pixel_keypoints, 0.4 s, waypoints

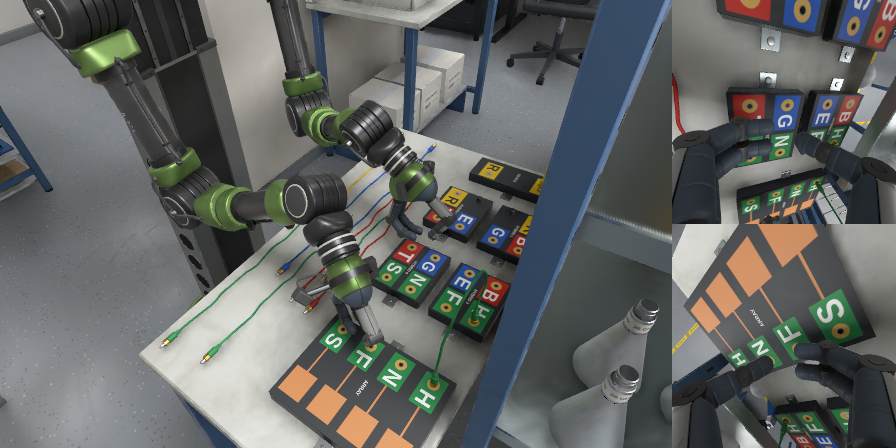R 44 180 709, 23 87 45, -36 -35 86, 20, tips 0 -19 129, 12 18 130, -12 18 130. L 168 27 851, 28 86 42, 74 9 -66, 20, tips 0 19 129, 12 -18 131, -12 -18 131. Base. Camera 689, -7 -73 -69

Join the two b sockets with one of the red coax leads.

R506538546503641548490624529t500500500i500500500m500500500 L562407546585476575575467572t500500500i500500500m500500500 B500500500
